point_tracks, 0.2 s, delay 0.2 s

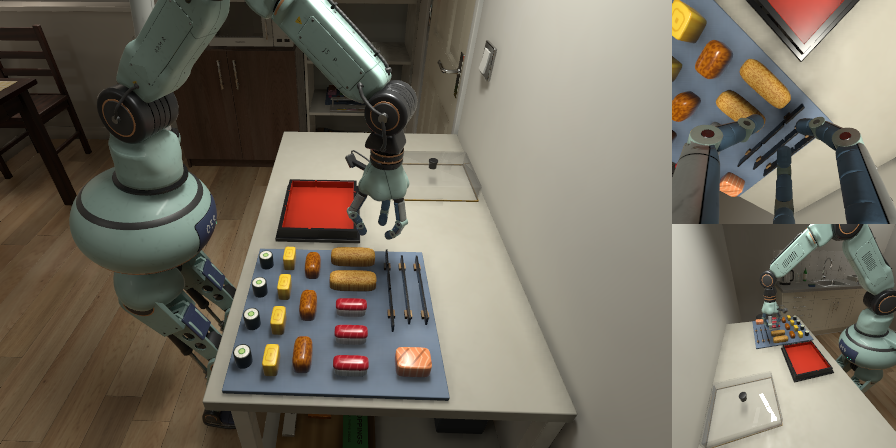R 89 5 842, -1 78 62, 98 -12 17, 39, tips 0 -35 147, 21 12 147, -21 12 147. Base. Camera 641, 0 -79 -62
0: (383.7, 175.0, 0.768)
1: (364.7, 227.5, 0.837)
2: (392.8, 223.8, 0.847)
3: (0.000, -0.035, 0.147)
4: (0.021, 0.012, 0.147)
5: (-0.021, 0.012, 0.147)
base: (0.000, 0.000, 0.000)

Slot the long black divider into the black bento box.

0: (396.8, 210.8, 0.750)
1: (381.5, 259.6, 0.823)
2: (400.7, 259.7, 0.823)
3: (0.000, -0.024, 0.145)
4: (0.010, 0.007, 0.144)
5: (-0.011, 0.007, 0.144)
